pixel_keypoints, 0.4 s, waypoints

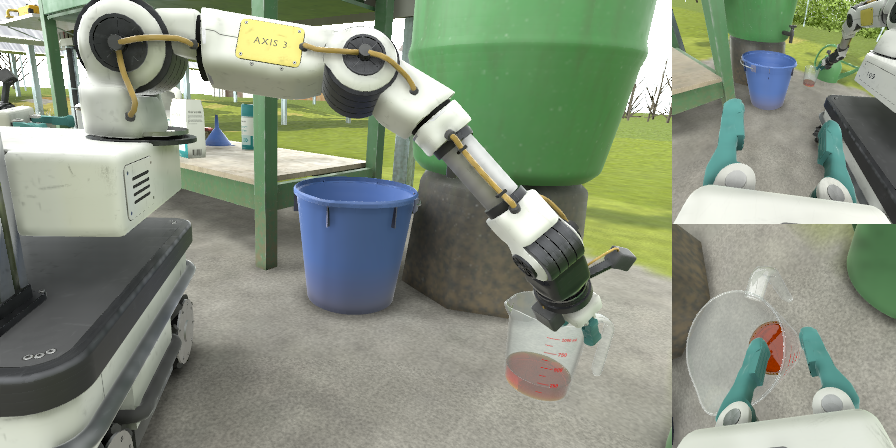R 357 151 621, 53 63 57, 42 39 -82, 30. L -569 -200 849, 99 11 2, -3 41 -91, 72. Camera 453, 4 -96 -29

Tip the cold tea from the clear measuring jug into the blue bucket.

R723599524726648520756677522 L162341500206358500234345500
